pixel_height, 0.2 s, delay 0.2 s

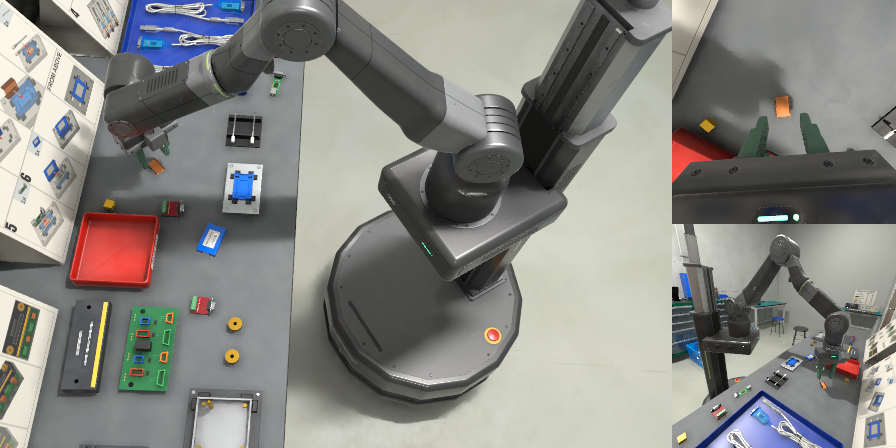R -277 1114 724, 1 100 0, 74 -1 67, 40. Base. Camera 1162, 7 88 46, 100 -7 0

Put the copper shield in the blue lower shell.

R148157035499499501500 B500500500
